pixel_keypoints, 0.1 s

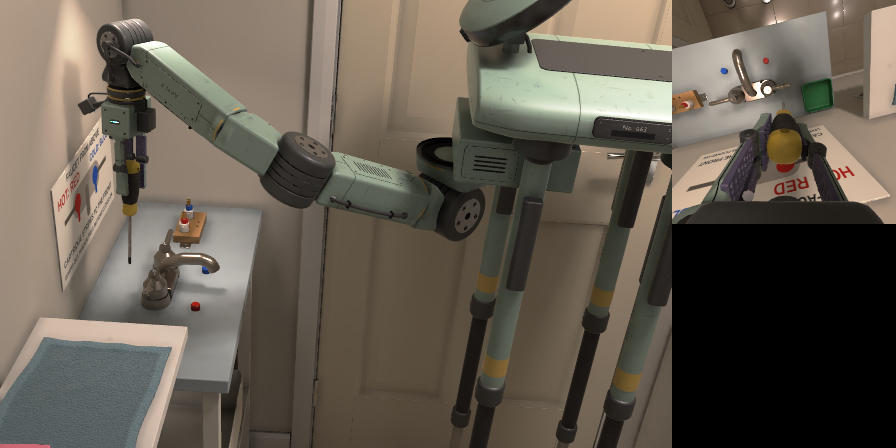R -366 -76 1479, -8 91 42, -24 39 -89, 31. Camera 954, 6 -87 -49

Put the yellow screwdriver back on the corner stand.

R289339497297432493278439503
